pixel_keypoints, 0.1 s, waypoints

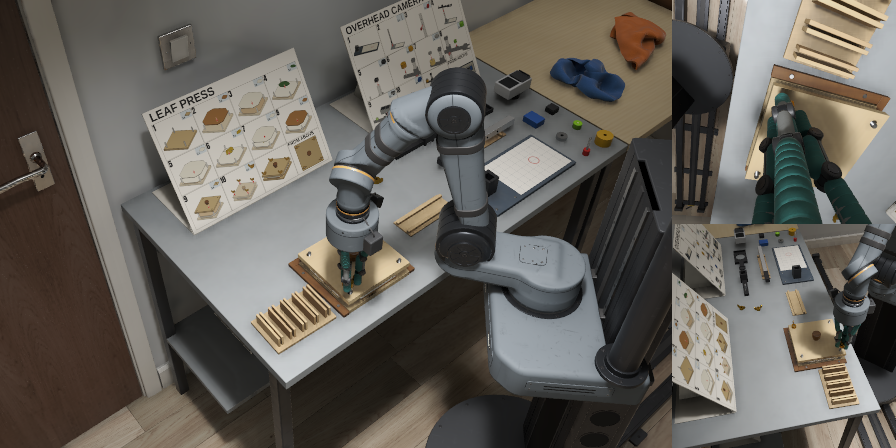R 29 116 1539, -1 70 72, -99 11 -13, 17. Base. Camera 2057, 1 -71 -71

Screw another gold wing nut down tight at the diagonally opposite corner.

R514523500521582499506584500 B500500500
